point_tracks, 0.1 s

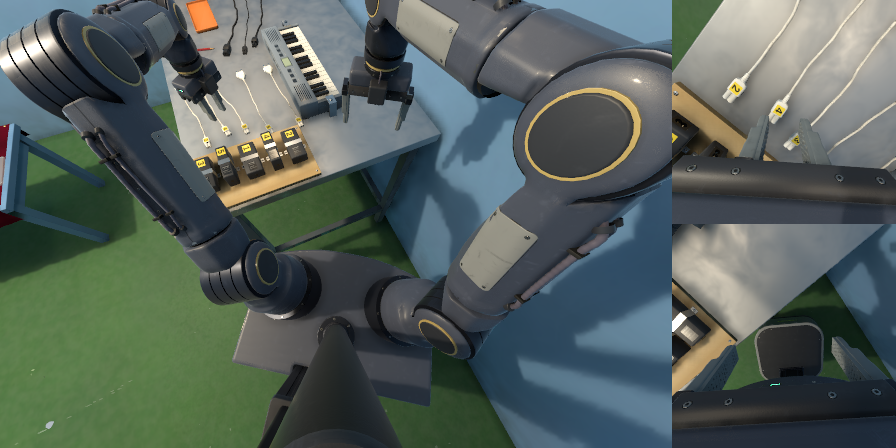R 83 -240 515, 0 36 93, 98 17 -7, 110. L -354 -334 663, 0 36 93, 42 -84 33, 34. Camera 571, 0 -36 -93
0: (381.0, 65.7, 0.404)
1: (343.3, 114.8, 0.520)
2: (399.4, 122.8, 0.511)
10: (191.2, 69.7, 0.551)
11: (220.9, 104.2, 0.672)
12: (209.9, 116.5, 0.654)

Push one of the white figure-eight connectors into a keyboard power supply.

0: (381.1, 65.8, 0.403)
1: (343.3, 114.8, 0.520)
2: (399.4, 122.8, 0.511)
10: (193.3, 76.0, 0.565)
11: (224.2, 109.7, 0.684)
12: (209.1, 119.3, 0.671)
